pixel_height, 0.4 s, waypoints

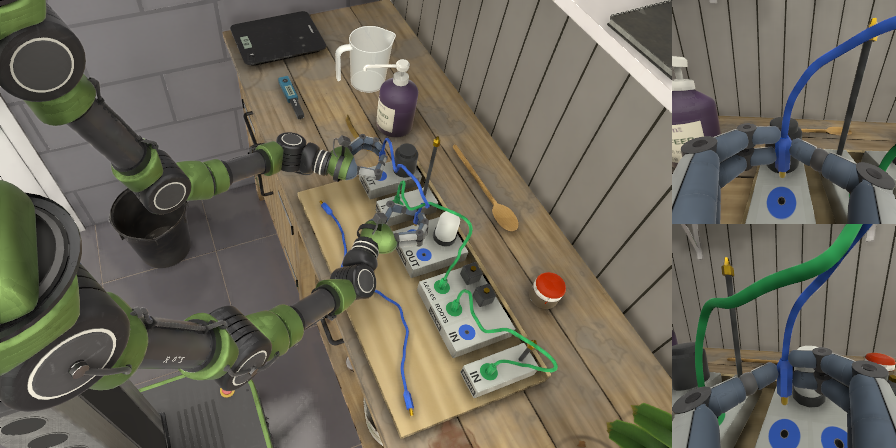R 207 960 720, 86 -7 51, 50 -8 -86, 10, tips 0 -14 129, 12 13 131, -12 13 131. L 137 961 907, 93 4 35, 35 5 -94, 9, tips 0 13 129, 12 -12 130, -12 -13 131. Base. Camera 1099, 1 81 58, 100 -2 0

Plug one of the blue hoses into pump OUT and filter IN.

R418221108500500500490t500503499i500496498m500496498 L383161108500500500491t500495497i500503499m500505498 B500500500
